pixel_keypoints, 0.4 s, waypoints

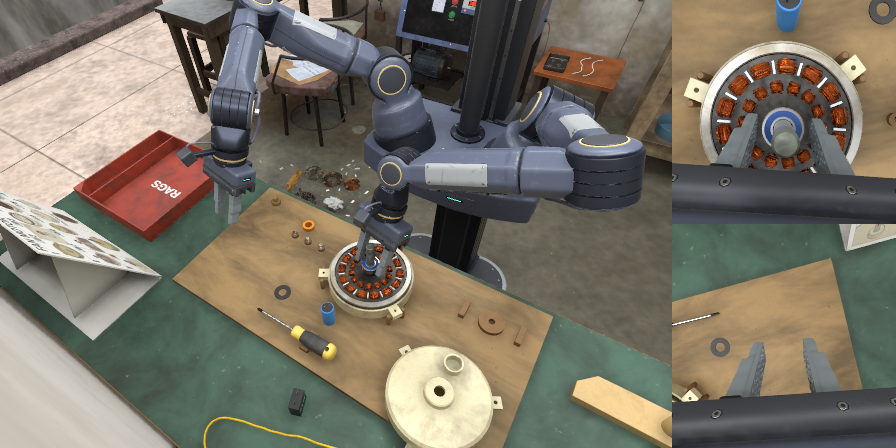R -227 -23 880, -18 82 54, -72 -49 50, 36. L 73 80 894, -20 81 55, -68 -52 52, 49. Base. Camera 1673, -7 -66 -75

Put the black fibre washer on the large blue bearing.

R405440480422523492398501496 L550456446522518451546546449 B500500500
